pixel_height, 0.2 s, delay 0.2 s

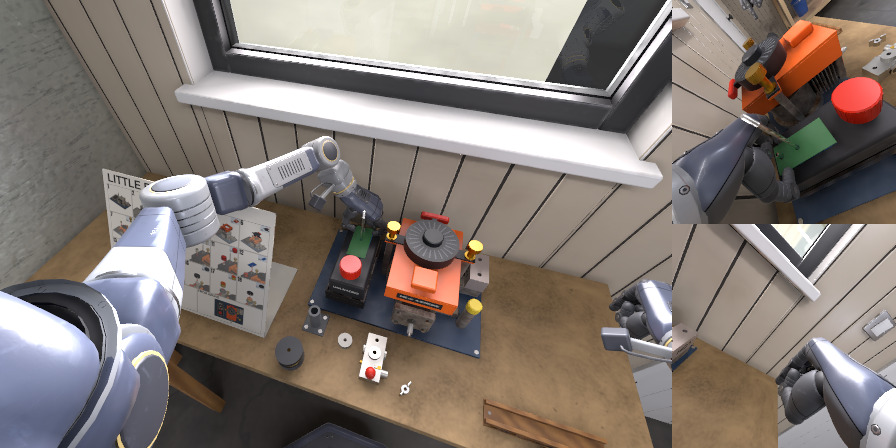R 489 498 231, 19 91 37, 39 -41 83, 0, tips 21 44 80, 17 48 125, 6 44 74, -10 40 66, -22 38 60. L 69 606 485, 0 100 0, -96 0 29, 26, tips 17 -20 107, 17 -75 108, 6 -45 63, -10 -43 56, -22 -42 51. Base. Camera 687, 0 76 65, 100 0 0

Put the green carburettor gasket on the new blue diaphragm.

R616307188t500500500i499501500m500500501r500500500l500500500 L363232081500500500499t499501500i500500500m500500500r500500500l500500500 B500500500
